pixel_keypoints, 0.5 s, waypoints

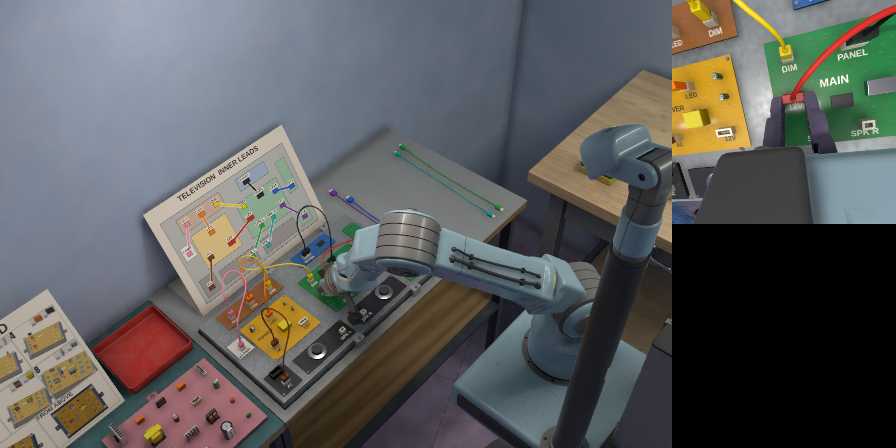R -30 148 1662, -38 26 89, 70 -55 46, 20. Base. Camera 1343, -7 -70 -71

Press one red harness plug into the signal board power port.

R506583504483602507489594501
